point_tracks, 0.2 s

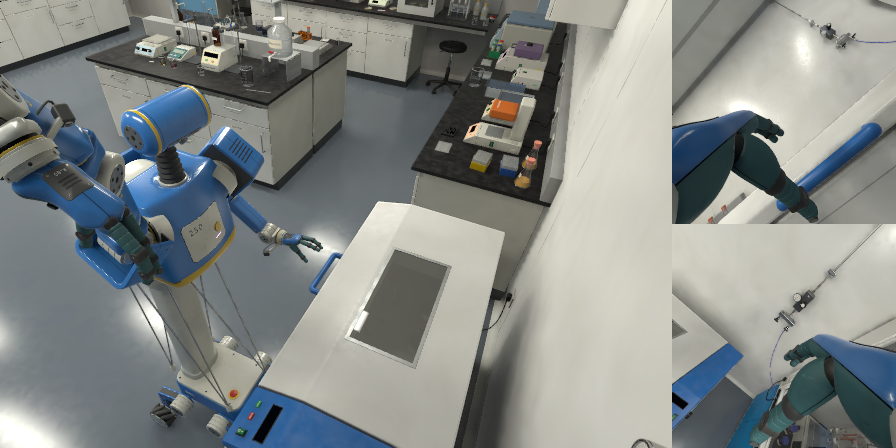R -288 41 539, -3 75 66, 90 30 -30, 96, tips 15 -12 123, 21 106 124, 4 106 125. L -101 128 1706, 75 66 9, -50 48 72, 96, tips 15 12 123, 22 -106 124, 4 -106 126. Base. Camera 1625, 3 -75 -66
0: (82.6, 179.2, 0.460)
1: (85.3, 240.0, 0.557)
2: (150.6, 268.7, 0.521)
3: (0.015, -0.012, 0.123)
4: (0.021, 0.106, 0.124)
5: (0.004, 0.106, 0.125)
10: (288.9, 234.8, 1.695)
11: (304.5, 259.3, 1.747)
12: (317.3, 247.6, 1.664)
13: (0.015, 0.012, 0.123)
14: (0.022, -0.106, 0.124)
15: (0.004, -0.106, 0.126)
base: (0.000, 0.000, 0.000)

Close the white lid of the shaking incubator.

0: (83.0, 179.3, 0.460)
1: (85.6, 240.1, 0.556)
2: (150.9, 268.8, 0.521)
10: (288.1, 231.3, 1.694)
11: (303.2, 256.0, 1.748)
12: (316.4, 244.5, 1.665)
15: (0.004, -0.107, 0.126)
